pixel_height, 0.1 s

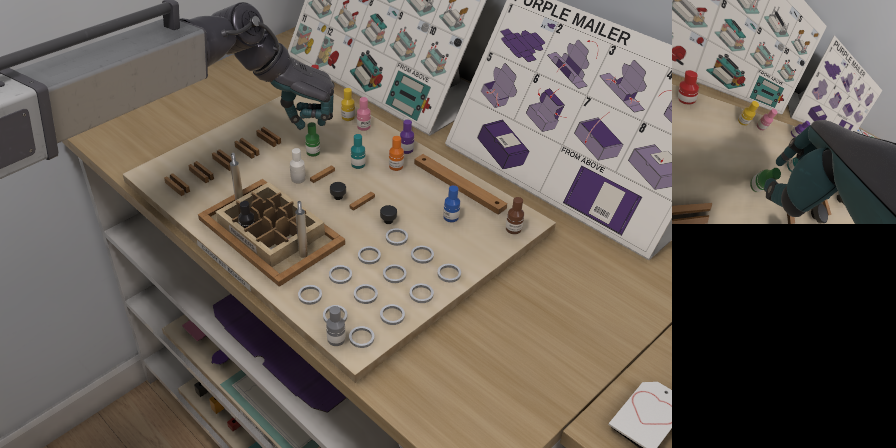R -64 779 1136, 0 100 -1, 98 0 20, 3, tips 21 29 122, 21 65 123, 5 29 74, -9 31 82, -18 33 72. Base. Camera 868, -2 67 75, 100 3 0

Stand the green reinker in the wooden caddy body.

R311124083500500500499t501500500i500500500m500500501r500500500l500500500 B500500500
